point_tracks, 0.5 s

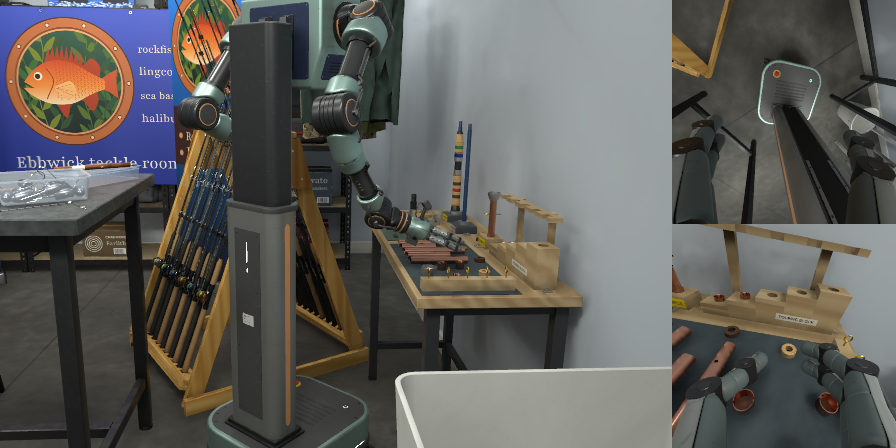R 328 57 1613, 91 38 18, 18 3 -98, 36, tips 0 -27 145, 12 26 147, -12 26 147. L -198 -65 1985, 8 100 2, 85 -6 -53, 126, tips 0 75 145, 12 -74 147, -12 -74 147. Base. Camera 496, 1 -97 -22
0: (414.5, 227.1, 1.592)
1: (448.9, 242.7, 1.640)
2: (456.5, 243.9, 1.585)
3: (0.000, -0.027, 0.145)
4: (0.012, 0.026, 0.147)
5: (-0.012, 0.026, 0.147)
10: (274.4, 169.0, 1.983)
11: (294.6, 202.3, 1.946)
12: (260.6, 205.5, 2.023)
13: (0.000, 0.075, 0.145)
14: (0.012, -0.074, 0.147)
15: (-0.012, -0.074, 0.147)
base: (0.000, 0.000, 0.000)

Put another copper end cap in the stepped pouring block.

0: (425.8, 228.9, 1.594)
1: (449.7, 244.9, 1.674)
2: (463.4, 244.3, 1.627)
4: (0.012, 0.026, 0.146)
10: (274.4, 169.0, 1.983)
11: (294.6, 202.3, 1.947)
12: (260.7, 205.5, 2.023)
